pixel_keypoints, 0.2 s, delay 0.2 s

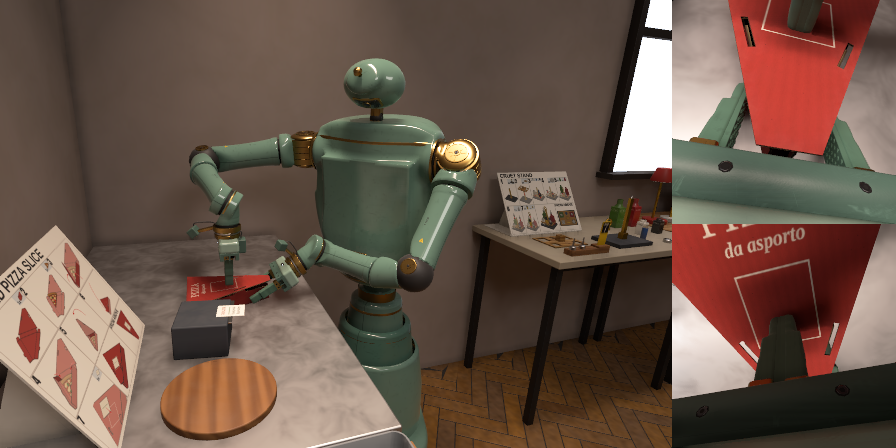R -282 148 1078, -3 96 27, -32 -27 91, 0. L -224 187 1111, -83 54 -13, -32 -27 91, 59. Base. Camera 506, 3 -96 -27

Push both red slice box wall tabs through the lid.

R392519502 L454565500415593497419609504 B500500500
